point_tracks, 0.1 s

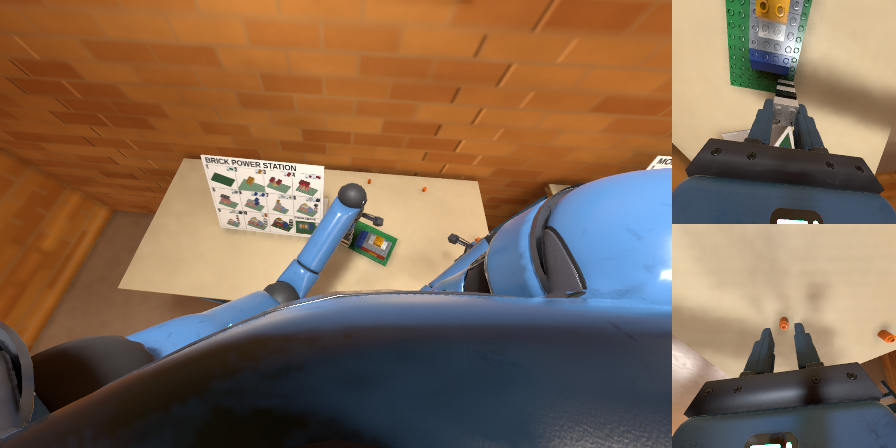R 436 153 799, 0 43 90, 48 -79 38, 30. L 43 26 795, 0 43 90, -48 79 -38, 30. Base. Camera 1582, 0 -43 -90
0: (476.4, 255.7, 0.691)
1: (455.2, 272.1, 0.789)
2: (459.1, 259.9, 0.809)
10: (349.1, 214.5, 0.687)
11: (343.8, 236.0, 0.786)
12: (350.3, 224.6, 0.805)
base: (0.000, 0.000, 0.000)

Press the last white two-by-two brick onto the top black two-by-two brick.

0: (476.4, 255.7, 0.691)
1: (455.2, 272.0, 0.789)
2: (459.1, 259.8, 0.809)
10: (348.9, 215.2, 0.692)
11: (345.6, 233.0, 0.796)
12: (348.2, 228.5, 0.804)
